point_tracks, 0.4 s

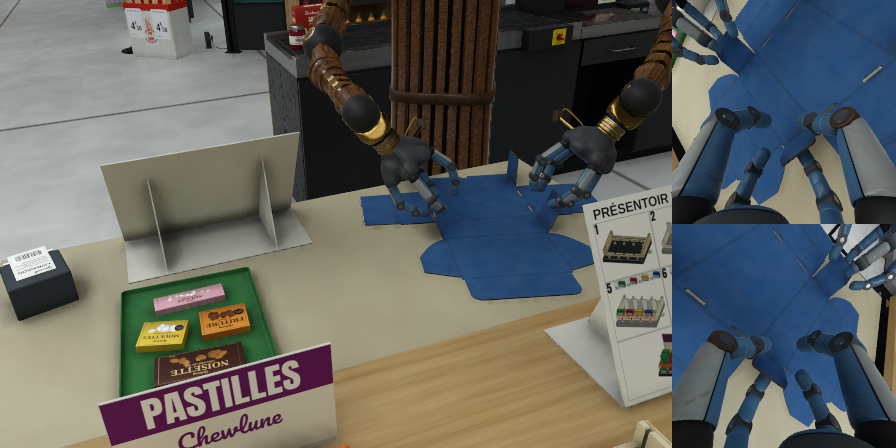R 239 -57 1412, 66 65 39, 4 48 -88, 57, tips 0 -38 179, 38 0 179, 0 38 179, -40 0 180. L 498 -73 1418, -59 72 37, -5 -49 87, 62, tips 0 38 179, 38 0 179, 0 -44 179, -40 0 179. Base. Camera 735, -5 -87 -49
0: (405.6, 163.3, 1.365)
1: (434.0, 191.3, 1.445)
2: (440.2, 205.9, 1.378)
3: (0.000, -0.038, 0.179)
4: (0.038, 0.000, 0.179)
5: (0.000, 0.038, 0.179)
6: (-0.040, 0.000, 0.180)
10: (584.9, 152.8, 1.373)
11: (541.0, 184.3, 1.453)
12: (553.4, 199.8, 1.382)
13: (0.000, 0.038, 0.179)
14: (0.038, 0.000, 0.179)
15: (0.000, -0.044, 0.179)
16: (-0.040, 0.000, 0.179)
base: (0.000, 0.000, 0.000)

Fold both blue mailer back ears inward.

0: (430.0, 175.6, 1.382)
1: (463.9, 199.5, 1.446)
2: (469.2, 210.0, 1.398)
3: (0.000, -0.029, 0.175)
4: (0.025, 0.000, 0.174)
5: (0.000, 0.024, 0.174)
6: (-0.025, 0.000, 0.174)
10: (559.5, 167.8, 1.387)
11: (513.4, 195.3, 1.452)
12: (521.6, 207.5, 1.397)
13: (0.000, 0.032, 0.176)
14: (0.029, 0.000, 0.175)
15: (0.000, -0.030, 0.175)
16: (-0.030, 0.000, 0.175)
